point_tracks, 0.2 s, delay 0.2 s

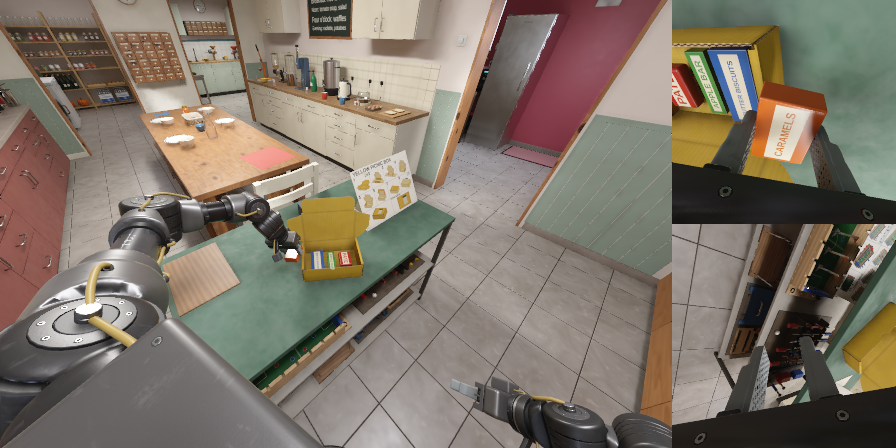R 299 387 544, -38 26 89, -86 -45 -24, 31. L -166 109 892, 23 53 81, -96 1 26, 49. Base. Head 32 40. Camera 766, 0 -77 -64
0: (516.3, 410.9, 0.437)
1: (469.3, 390.0, 0.550)
2: (453.6, 383.9, 0.538)
10: (279.1, 235.9, 0.794)
11: (284.2, 250.9, 0.901)
12: (300.5, 251.2, 0.883)
base: (0.000, 0.000, 0.000)
head: (0.557, 0.692)

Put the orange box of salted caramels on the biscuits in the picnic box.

0: (516.5, 411.0, 0.437)
1: (469.4, 390.1, 0.550)
2: (453.8, 384.0, 0.538)
10: (308.7, 230.6, 0.815)
11: (306.3, 247.5, 0.914)
12: (321.0, 245.5, 0.915)
head: (0.554, 0.694)
